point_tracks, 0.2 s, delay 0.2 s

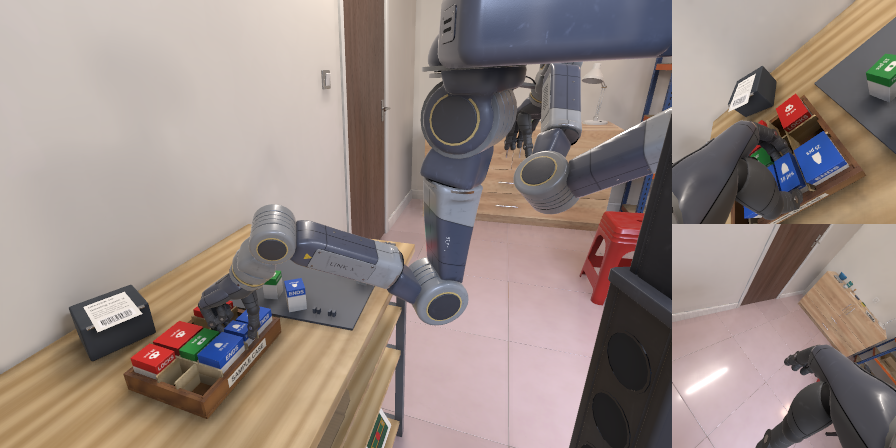R 473 -193 969, 5 93 37, 2 -37 93, 96, tips 15 -12 123, 21 106 124, 4 106 125, -13 107 122, -28 104 102. L -179 190 679, 6 93 37, 92 9 -37, 42, tips 15 -17 124, 24 -73 126, 6 -73 125, -10 -42 56, -22 -42 51. Base. Camera 1259, -5 -93 -37
0: (523.7, 99.8, 0.925)
1: (527.8, 152.7, 0.915)
2: (508.4, 144.6, 1.023)
3: (0.015, -0.012, 0.123)
4: (0.021, 0.106, 0.124)
5: (0.004, 0.106, 0.125)
6: (-0.013, 0.107, 0.122)
7: (-0.028, 0.104, 0.102)
10: (225.4, 269.5, 0.634)
11: (250.6, 331.0, 0.668)
12: (222.5, 324.3, 0.691)
13: (0.015, -0.017, 0.124)
14: (0.024, -0.073, 0.126)
15: (0.006, -0.073, 0.125)
16: (-0.010, -0.042, 0.056)
17: (-0.022, -0.042, 0.051)
base: (0.000, 0.000, 0.000)

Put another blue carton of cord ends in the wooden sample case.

0: (523.8, 99.7, 0.925)
1: (527.8, 152.7, 0.915)
2: (508.4, 144.5, 1.023)
10: (225.2, 267.4, 0.634)
11: (251.6, 329.4, 0.666)
12: (221.1, 322.2, 0.691)
13: (0.016, -0.015, 0.124)
14: (0.024, -0.075, 0.126)
15: (0.006, -0.076, 0.125)
16: (-0.010, -0.043, 0.056)
17: (-0.021, -0.041, 0.052)
